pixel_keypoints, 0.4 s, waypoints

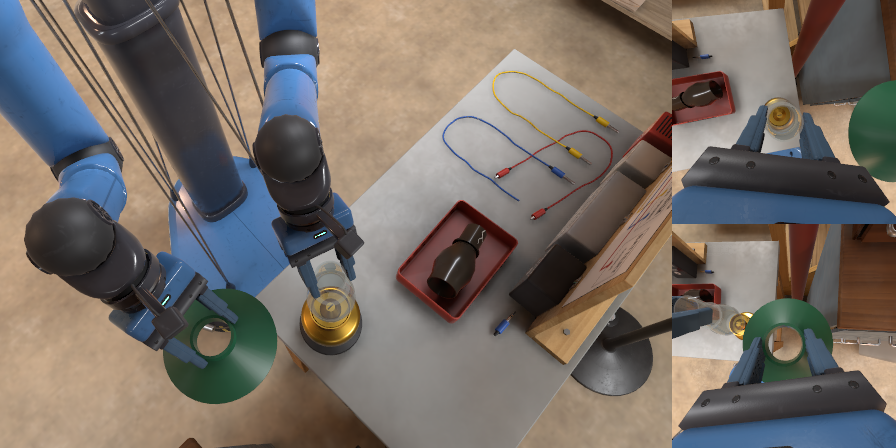R -161 143 622, 42 58 69, -51 78 -35, 55. L -8 76 692, 20 72 67, -89 42 -18, 46. Base. Camera 967, 0 -40 -92

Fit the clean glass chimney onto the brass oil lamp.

R310595499390628498357700501 L473489506474593506511566504 B500500500
